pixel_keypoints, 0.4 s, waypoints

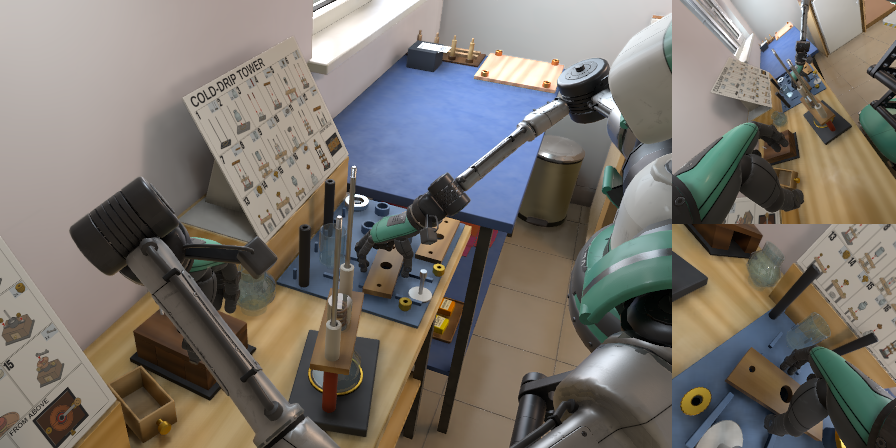R 100 90 1244, -2 79 61, -96 -18 21, 68, tips 15 5 124, 24 88 126, 6 88 125, -10 41 66, -21 39 60. L -138 110 665, -4 83 55, -19 53 -82, 66, tips 15 -6 124, 24 -86 125, 6 -87 126, -10 -40 66, -21 -39 60. Base. Camera 1565, 4 -83 -55

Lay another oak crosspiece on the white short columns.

R551496501565570502530560500t500507500i500494500m500492500r500500500l500500500 L366514500t500500500i500500500m500500500r500500500l500500500 B500500500
